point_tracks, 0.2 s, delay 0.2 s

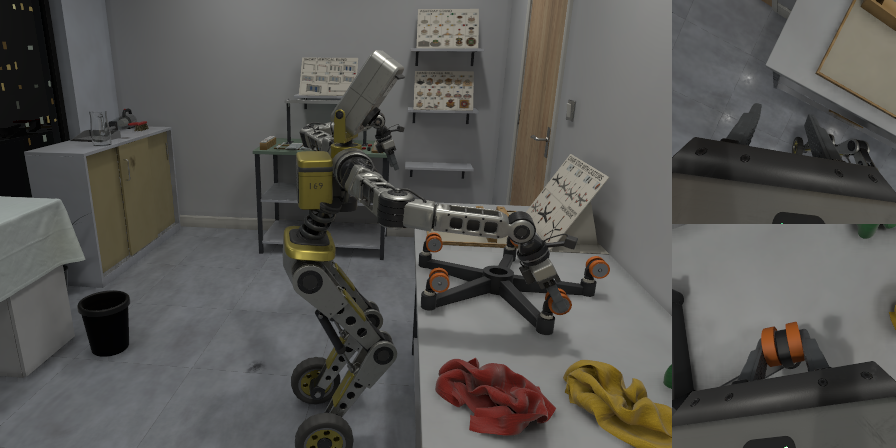R 526 182 1232, 50 84 20, -13 30 -94, 42. L 252 -253 2249, 37 87 33, 12 31 -94, 62. Base. Camera 634, 0 -95 -31
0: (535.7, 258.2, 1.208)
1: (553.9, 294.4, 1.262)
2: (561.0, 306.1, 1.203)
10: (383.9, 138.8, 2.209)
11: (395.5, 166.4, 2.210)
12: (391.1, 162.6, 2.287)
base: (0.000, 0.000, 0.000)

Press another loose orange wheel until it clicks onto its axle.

0: (530.5, 258.9, 1.211)
1: (553.7, 297.4, 1.244)
2: (556.1, 301.6, 1.223)
